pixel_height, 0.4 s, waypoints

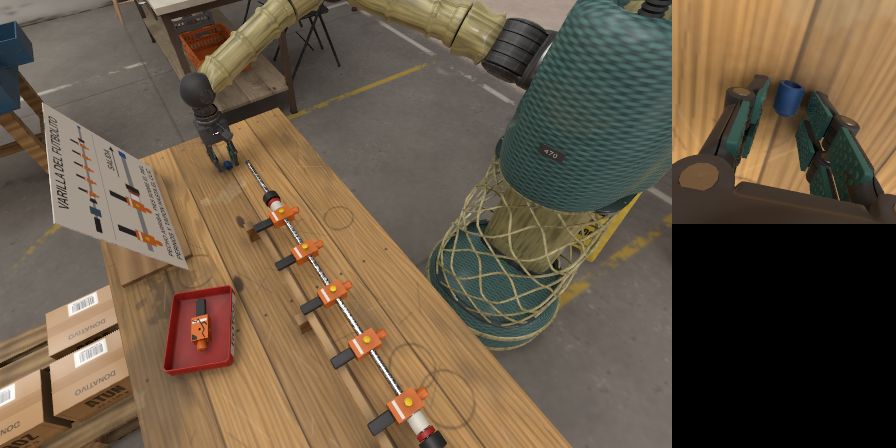R -368 713 802, 0 100 0, -86 0 -51, 37. Base. Camera 734, -4 79 61, 100 4 0

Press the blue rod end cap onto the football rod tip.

R224159021500500500463 B500500500
